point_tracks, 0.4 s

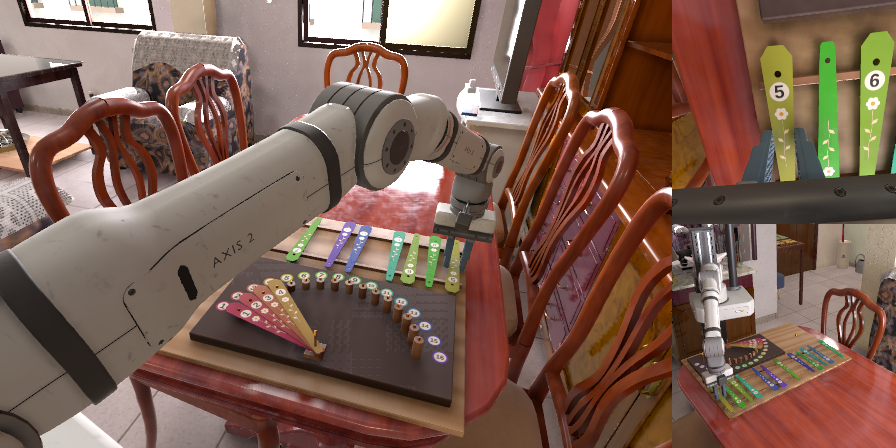R 246 79 834, -3 86 51, -96 -18 24, 21. Base. Camera 513, 3 -86 -51
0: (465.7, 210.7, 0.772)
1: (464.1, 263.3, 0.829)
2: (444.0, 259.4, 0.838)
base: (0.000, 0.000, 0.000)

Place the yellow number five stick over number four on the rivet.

0: (466.3, 192.1, 0.747)
1: (463.4, 247.8, 0.803)
2: (445.3, 243.7, 0.814)
